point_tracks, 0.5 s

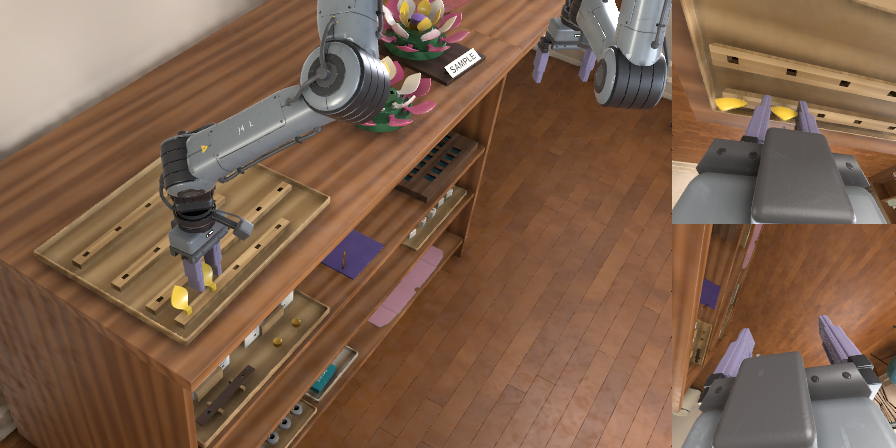R 480 -320 1688, -6 73 69, 99 -5 14, 94. L -229 89 1383, 0 76 65, 52 -55 65, 37. Base. Camera 1071, 6 -73 -69
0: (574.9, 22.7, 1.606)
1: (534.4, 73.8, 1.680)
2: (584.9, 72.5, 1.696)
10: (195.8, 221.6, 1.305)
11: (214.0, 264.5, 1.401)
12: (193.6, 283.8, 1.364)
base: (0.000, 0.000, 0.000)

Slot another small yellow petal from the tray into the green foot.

0: (575.0, 22.5, 1.606)
1: (534.4, 73.7, 1.680)
2: (585.0, 72.4, 1.696)
10: (198.1, 205.7, 1.291)
11: (214.8, 251.9, 1.383)
12: (197.1, 267.6, 1.353)
